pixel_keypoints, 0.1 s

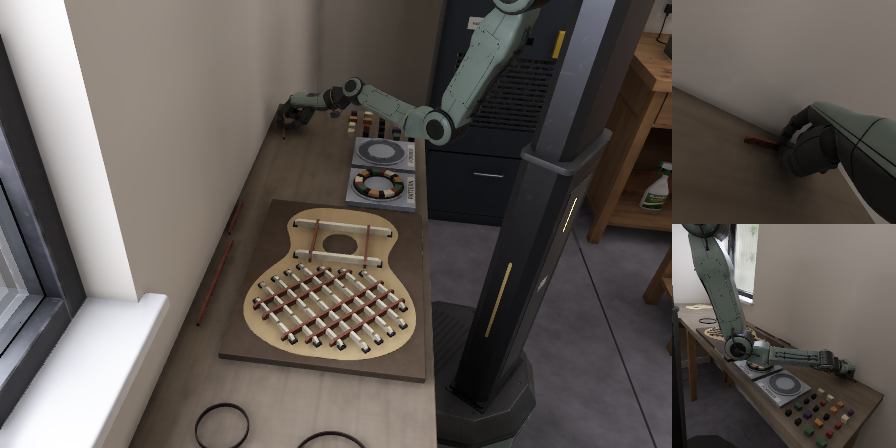R -154 -317 1789, -47 66 59, -83 -55 -5, 0, tips 22 64 141, 30 84 149, 7 48 77, -13 45 71. Base. Camera 865, 5 -79 -61

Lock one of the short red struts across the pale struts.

R471314500457359500452354500t503507499i496503501m500500500r500500500 B500500500
